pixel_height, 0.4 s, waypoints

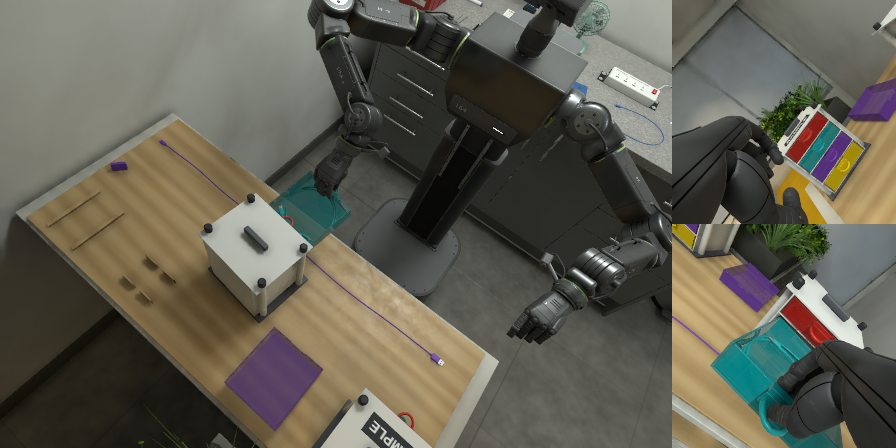R 102 833 587, 0 100 -2, -64 -2 -77, 4, tips 13 31 104, 18 48 106, 3 47 105, -10 46 102, -24 44 92. L 461 753 220, -34 86 -38, 75 49 44, 15, tips 14 -20 90, 14 -59 92, 6 -36 62, -8 -34 55, -18 -32 50. Base. Camera 1010, 12 85 51, 99 -14 0

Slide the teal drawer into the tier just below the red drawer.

R330191179498494501496t499528485i497475485m501494497r501494497l500500500 L512333257500500500501t500500500i500499500m500500500r500500500l500500500 B500500500
